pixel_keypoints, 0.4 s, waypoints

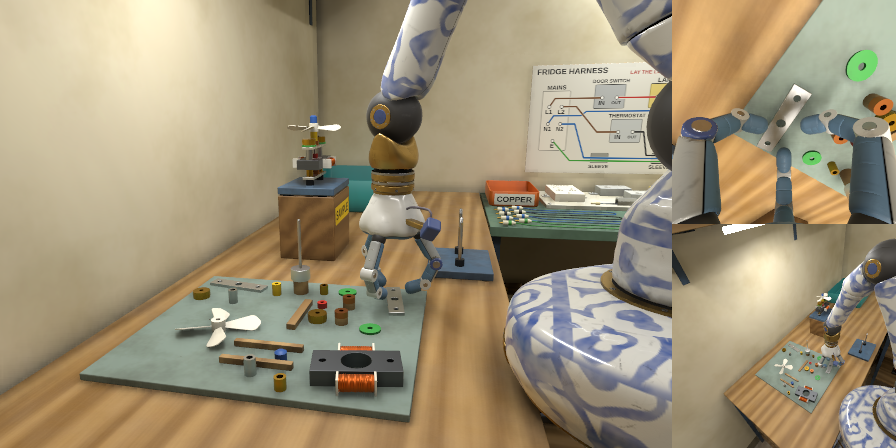R 80 99 713, 1 97 24, -100 -1 7, 40, tips 0 -28 133, 24 14 133, -24 14 133. Base. Camera 290, -1 -97 -24

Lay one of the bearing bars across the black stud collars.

R553498504574617504530616504t500500500i500500500m500500500
